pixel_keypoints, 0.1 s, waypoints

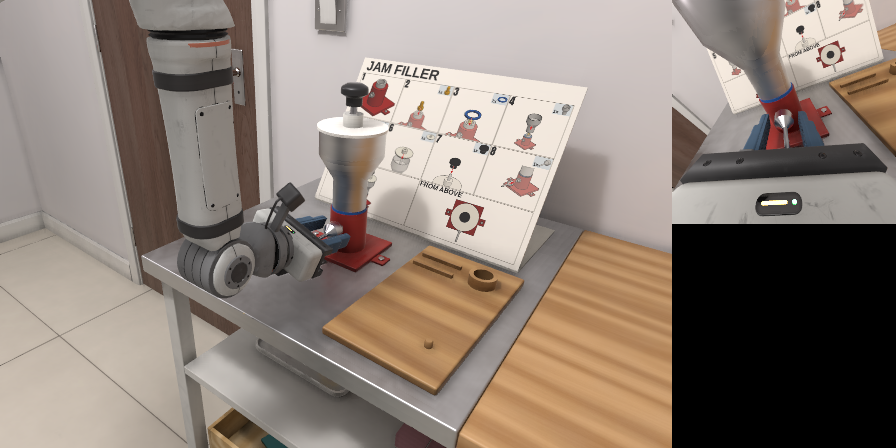R -9 12 732, 58 -14 80, 72 55 -43, 40. Camera 1241, 3 -89 -45

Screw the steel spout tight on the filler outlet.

R437533493477496494504529493
